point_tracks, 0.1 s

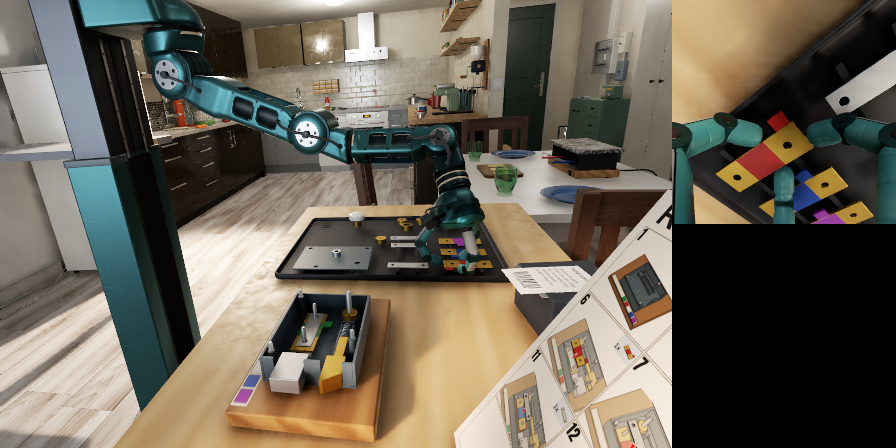R 235 85 759, 7 94 32, -21 -30 93, 43, tips 0 -29 137, 26 15 137, -26 15 137. Base. Camera 1154, -7 -94 -33
0: (455.4, 207.8, 0.720)
1: (461.6, 272.4, 0.730)
2: (445.8, 259.4, 0.788)
3: (0.000, -0.029, 0.137)
4: (0.026, 0.015, 0.137)
5: (-0.026, 0.015, 0.137)
base: (0.000, 0.000, 0.000)

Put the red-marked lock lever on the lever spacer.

0: (455.4, 207.7, 0.720)
1: (460.5, 271.4, 0.733)
2: (446.7, 260.0, 0.785)
3: (0.000, -0.026, 0.137)
4: (0.022, 0.012, 0.137)
5: (-0.021, 0.012, 0.137)
